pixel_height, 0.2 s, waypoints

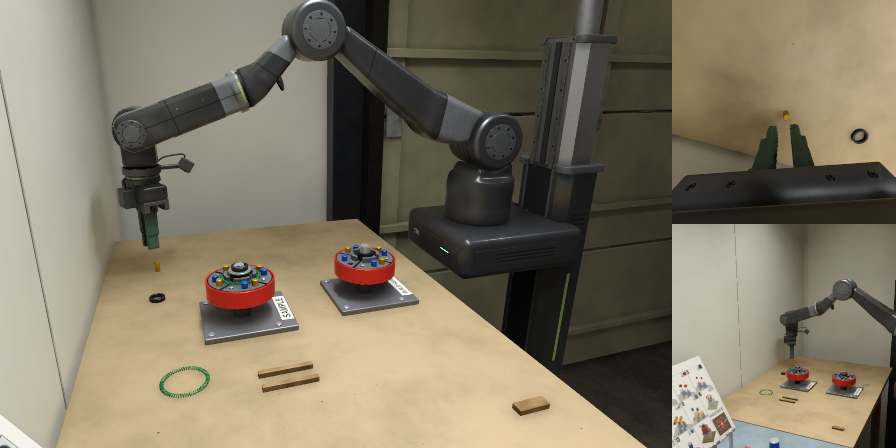R -366 329 886, 1 100 0, 68 -1 -74, 15. Base. Camera 395, 0 31 95, 100 -1 0

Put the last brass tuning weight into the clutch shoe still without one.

R148240065500500501500 B500500500
